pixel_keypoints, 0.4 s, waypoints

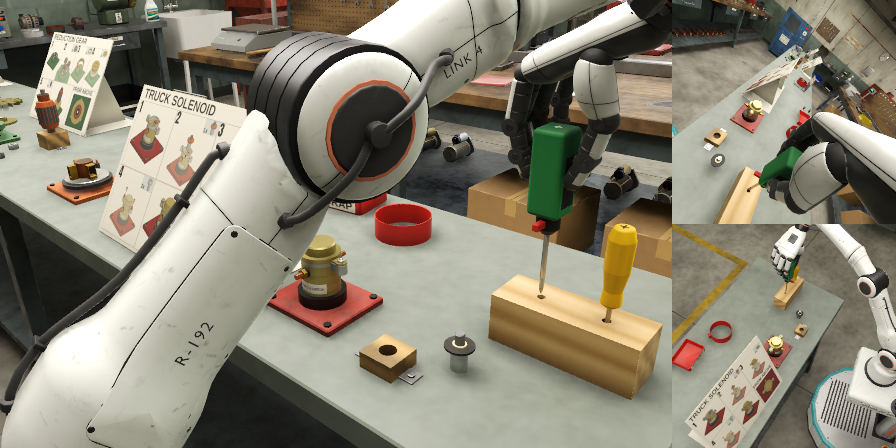R 257 -66 722, 4 90 44, -65 -31 69, 36, tips 25 39 176, 30 96 178, 5 97 179, -18 90 173, -39 94 155. Base. Camera 499, -4 -91 -42

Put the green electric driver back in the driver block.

R723314524728468530697453515t501529491i499483495m501489496l500500500 B500500500
